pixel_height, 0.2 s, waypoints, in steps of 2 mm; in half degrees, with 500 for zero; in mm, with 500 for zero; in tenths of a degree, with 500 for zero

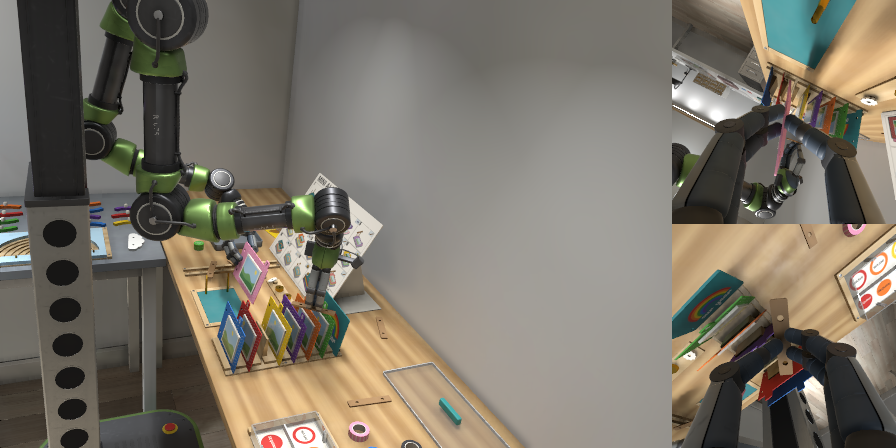R 36 654 1092, -9 98 -17, -15 -18 -97, 2, tips 0 -10 145, 12 9 147, -12 9 147. L -168 696 1340, 14 50 -85, 85 38 37, 0, tips 0 8 145, 12 -6 146, -12 -7 146. Base. Camera 1629, 5 39 92, 99 -12 0

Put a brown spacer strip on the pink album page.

R292284495495493502499t500510495i500491496m500491496 L235258464490499523500t500492496i500507497m500509497 B500500500
